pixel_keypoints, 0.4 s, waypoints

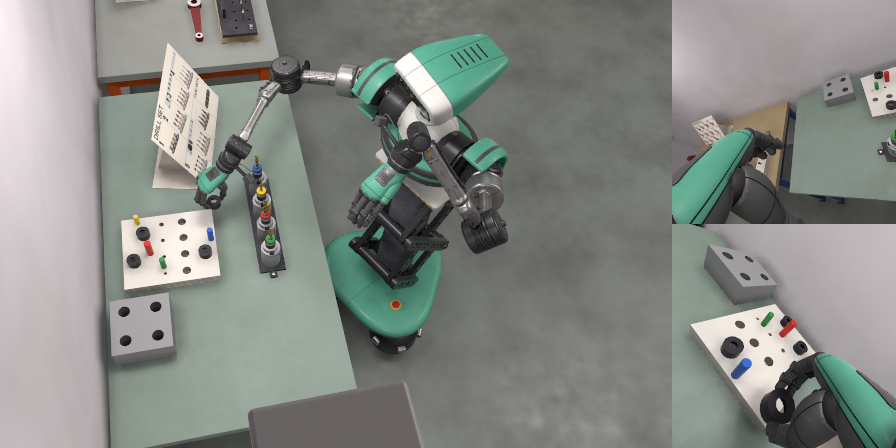R -387 -73 2007, -9 52 85, -85 41 -34, 35, tips 15 21 124, 24 71 126, 7 70 125, -10 42 57, -22 41 51. L 83 -49 1559, -8 52 85, 74 -54 40, 96, tips 15 12 123, 21 -106 124, 4 -106 125, -13 -107 122, -28 -104 102. Base. Camera 1834, 8 -52 -85

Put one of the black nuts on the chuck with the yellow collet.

R397406482405436482394445484t502518496i499491498m500493498r500501499l500500500 L539426500 B500500500
